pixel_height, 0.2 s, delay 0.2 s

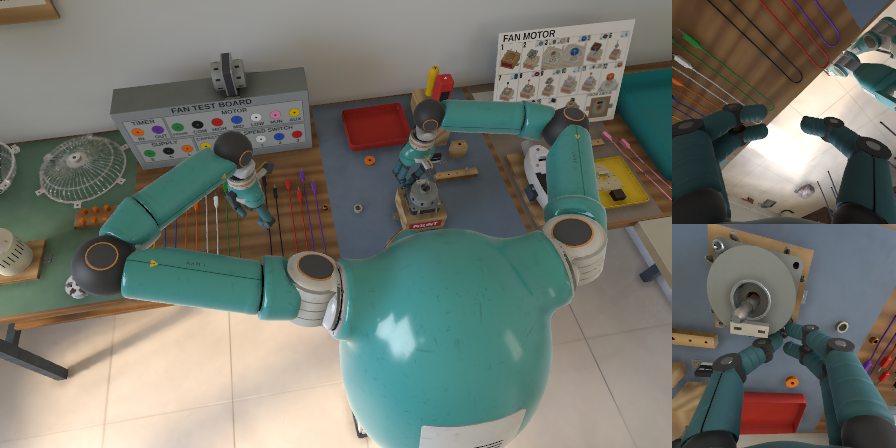R 187 957 721, -8 100 -5, -92 -9 -39, 0, tips 0 -10 146, 12 9 147, -12 6 146. L -197 866 547, 1 100 -1, 76 -1 -65, 32, tips 0 25 130, 12 -24 131, -12 -24 131. Base. Camera 1068, -1 85 52, 100 1 0

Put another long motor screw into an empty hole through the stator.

R407180111500500500502t500498500i500501500m500502500 L254217202500500500501t500500500i500500500m500500500 B500500500
